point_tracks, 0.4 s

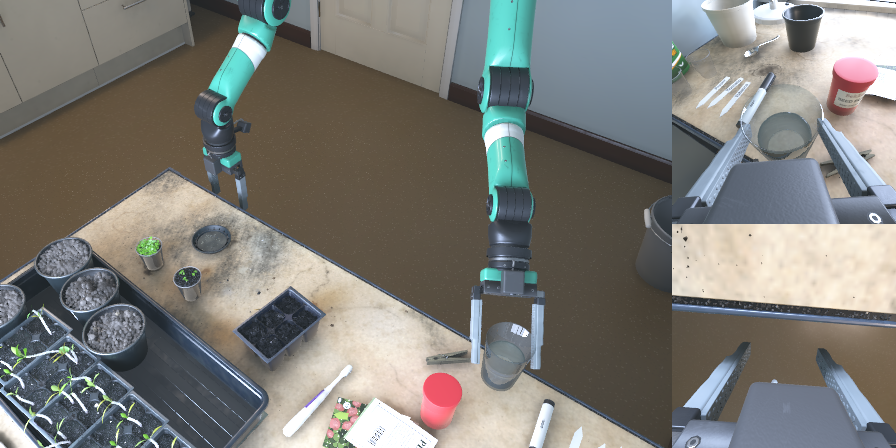R -249 -63 1339, 0 71 71, -79 -43 43, 80. L 264 210 892, -9 98 -17, -99 -7 7, 80. Base. Camera 1637, 0 -71 -71
0: (221.5, 155.3, 1.254)
1: (244.2, 204.8, 1.317)
2: (213.7, 187.3, 1.360)
10: (507.0, 280.6, 0.913)
11: (472.0, 354.6, 0.895)
12: (537.2, 360.5, 0.888)
base: (0.000, 0.000, 0.000)

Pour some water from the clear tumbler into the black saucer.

0: (221.5, 155.3, 1.254)
1: (244.2, 204.8, 1.317)
2: (213.8, 187.2, 1.361)
10: (507.1, 280.8, 0.912)
11: (474.0, 355.0, 0.895)
12: (535.4, 360.5, 0.888)
